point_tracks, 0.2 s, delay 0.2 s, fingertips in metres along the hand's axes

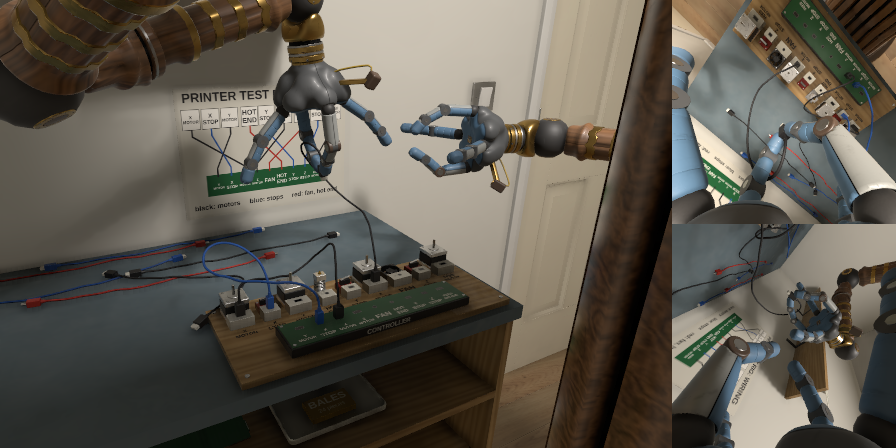R 164 -165 953, -99 5 -14, 1 -93 -37, 24, tips 0 -22 178, 146 0 157, 0 21 178, -145 0 158. L -27 -108 871, 12 90 43, 46 33 -82, 5, tips 0 14 177, 140 0 161, 0 -10 178, -140 0 160. Base. Camera 451, 1 -93 -37
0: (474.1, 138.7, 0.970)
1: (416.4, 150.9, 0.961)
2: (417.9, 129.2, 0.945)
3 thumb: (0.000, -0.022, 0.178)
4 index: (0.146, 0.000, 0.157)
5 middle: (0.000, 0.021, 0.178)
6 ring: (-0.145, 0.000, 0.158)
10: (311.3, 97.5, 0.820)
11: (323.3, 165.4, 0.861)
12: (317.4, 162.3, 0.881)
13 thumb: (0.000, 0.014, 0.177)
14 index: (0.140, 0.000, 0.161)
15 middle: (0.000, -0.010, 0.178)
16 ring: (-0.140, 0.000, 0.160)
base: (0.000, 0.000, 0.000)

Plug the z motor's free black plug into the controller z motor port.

0: (474.1, 138.5, 0.968)
1: (416.3, 150.8, 0.960)
2: (417.8, 129.0, 0.943)
4 index: (0.145, 0.000, 0.158)
5 middle: (0.000, 0.022, 0.178)
10: (342.8, 125.8, 0.744)
11: (346.3, 200.3, 0.782)
12: (340.5, 196.7, 0.798)
13 thumb: (0.000, -0.015, 0.155)
15 middle: (0.000, 0.033, 0.139)
16 ring: (-0.140, 0.000, 0.161)
